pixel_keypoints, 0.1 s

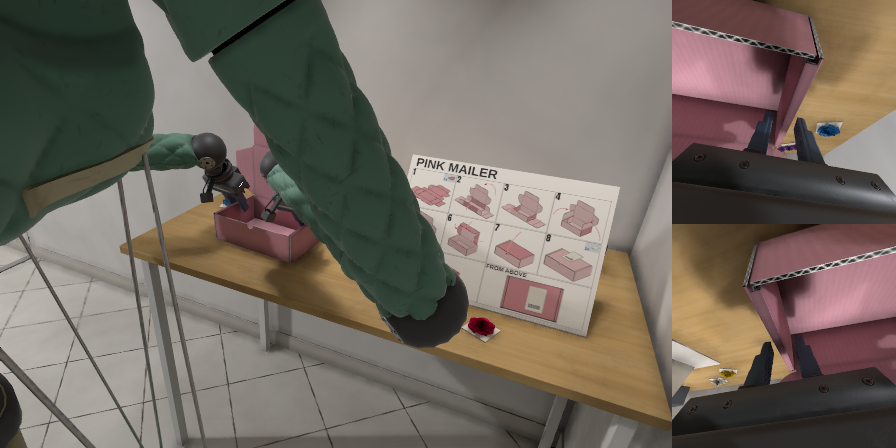R -66 2 1115, 27 60 75, -87 -19 46, 31. L -270 -54 1220, 19 58 79, -86 -29 42, 31. Base. Camera 562, 3 -90 -44

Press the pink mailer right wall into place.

R457455500482504500465498500 L386428500 B500500500
